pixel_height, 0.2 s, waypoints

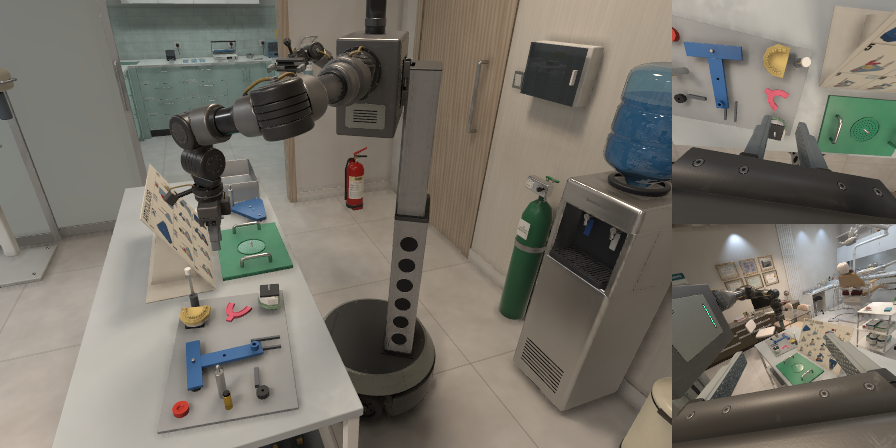R -203 235 1671, -20 7 -98, -98 2 20, 110. L -296 522 856, 0 100 1, -18 -1 98, 35. Base. Camera 749, 0 48 88, 100 0 0

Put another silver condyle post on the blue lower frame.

R283069514 L215254221499481500500 B500500500
